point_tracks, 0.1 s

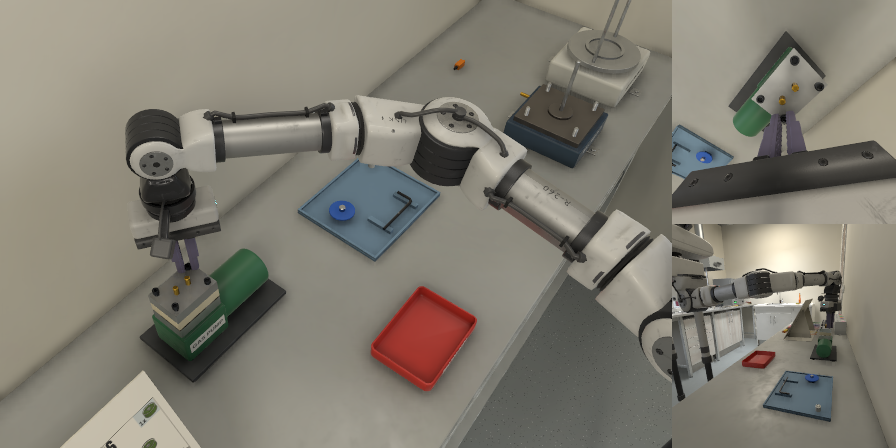R -216 54 906, -1 66 75, -95 22 -21, 9. Base. Camera 866, 3 -66 -75
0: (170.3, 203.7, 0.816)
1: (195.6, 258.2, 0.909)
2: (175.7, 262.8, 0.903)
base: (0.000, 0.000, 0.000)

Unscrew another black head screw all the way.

0: (169.8, 204.0, 0.816)
1: (190.1, 256.7, 0.911)
2: (179.4, 264.9, 0.901)
